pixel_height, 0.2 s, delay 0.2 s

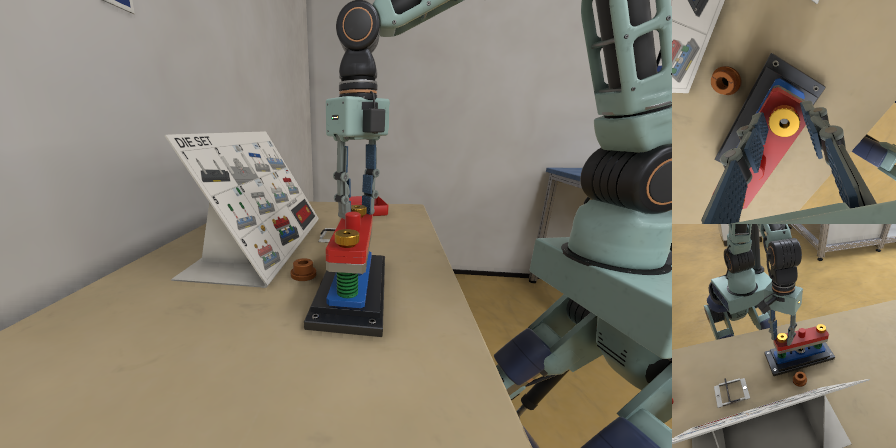R 37 136 543, 0 100 0, 80 0 59, 44. Base. Camera 272, 0 30 95, 100 1 0

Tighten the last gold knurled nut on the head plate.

R356204136500398499500
